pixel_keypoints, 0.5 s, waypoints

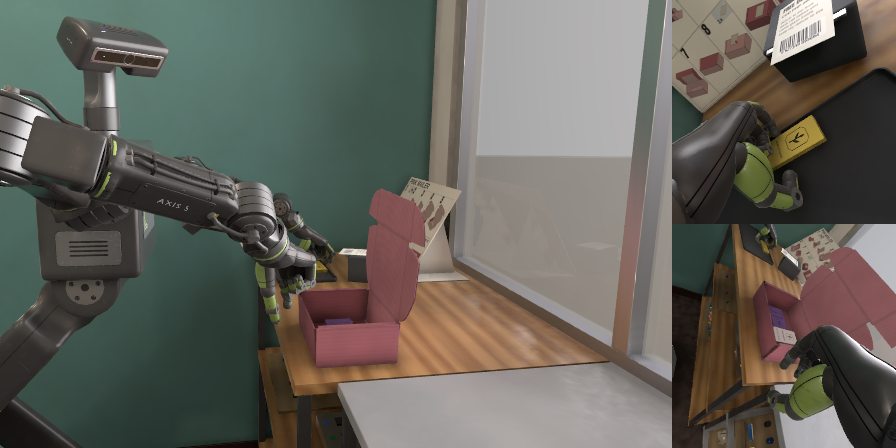R -87 134 904, 4 94 33, 31 -32 89, 18, tips 15 24 124, 15 70 125, 6 44 75, -10 40 66, -21 39 59. L -65 134 1752, -1 98 18, -96 4 -27, 29, tips 16 -16 107, 16 -77 107, 6 -44 74, -10 -40 66, -21 -40 59. Base. Camera 444, 2 -98 -17

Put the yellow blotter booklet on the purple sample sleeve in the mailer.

R438519500439633497450614502t500500500i499501500m500500500r500500499l500500499 L475507499466566498484563500t500500500i500500500m500500500r500500500l500500499 B500500500
